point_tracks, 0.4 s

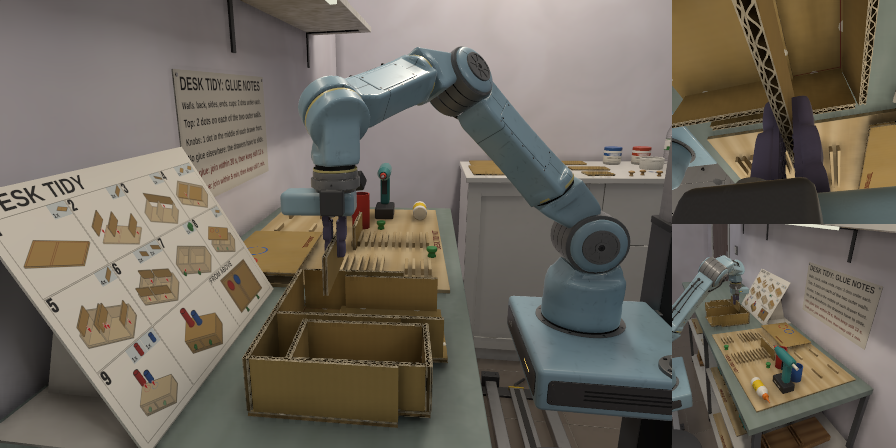R 2 35 701, 3 96 26, -99 -2 16, 6. Base. Camera 1205, -3 -96 -26
0: (334.1, 166.1, 0.669)
1: (345.0, 247.3, 0.698)
2: (327.7, 246.8, 0.703)
base: (0.000, 0.000, 0.000)

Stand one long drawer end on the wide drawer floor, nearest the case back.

0: (332.6, 171.5, 0.656)
1: (341.4, 254.0, 0.686)
2: (327.7, 253.6, 0.689)
